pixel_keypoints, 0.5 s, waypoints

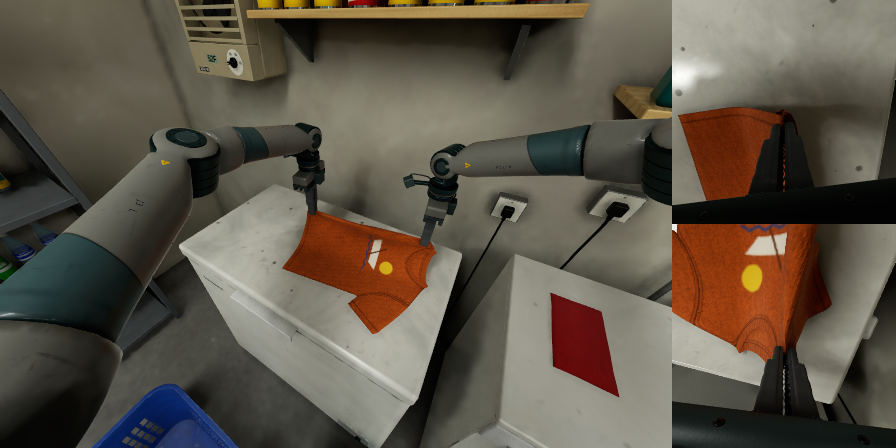R 270 50 736, 1 75 66, 40 -60 69, 4. L -81 -48 853, 1 75 66, 39 -61 69, 3. Base. Head 9 40. Camera 632, 0 -76 -65

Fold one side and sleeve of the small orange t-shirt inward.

R599456432589505460590499450 L469413449476455462474459471 B500500500 E500500
